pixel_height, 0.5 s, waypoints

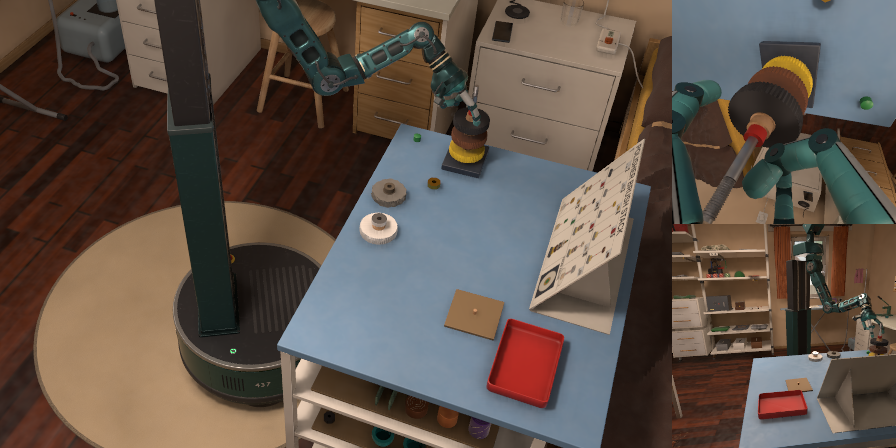R 344 1358 1804, 31 95 5, -61 16 78, 95, tips 0 -71 152, -19 -11 99, -65 37 153. Base. Camera 1545, 1 70 71, 100 -1 0

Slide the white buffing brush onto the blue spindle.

R427128177500516500499i500500501m500500500 B500500500
